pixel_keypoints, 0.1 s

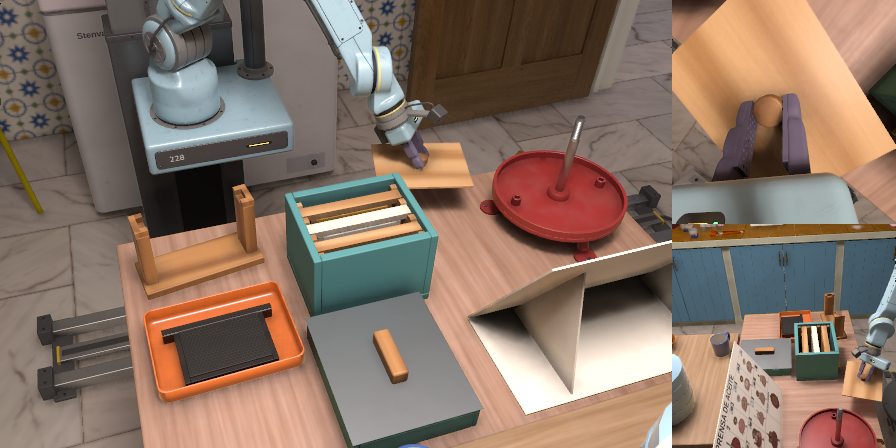R 154 -119 1288, 49 77 41, -37 61 -70, 23. Base. Camera 878, 2 -74 -67

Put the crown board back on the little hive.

R542291471576367470570382474 B500500500
